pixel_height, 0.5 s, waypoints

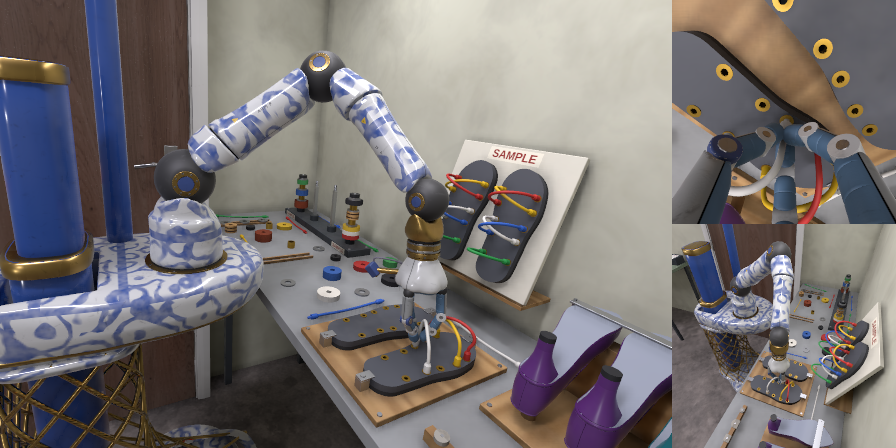R 190 386 611, 7 99 -9, 70 1 71, 2, tips 0 -9 148, 7 4 145, -9 7 149. Base. Camera 451, 3 29 96, 100 -9 0

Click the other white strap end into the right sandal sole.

R415332061510500507498t500510495i494496496m513491492 B500500500
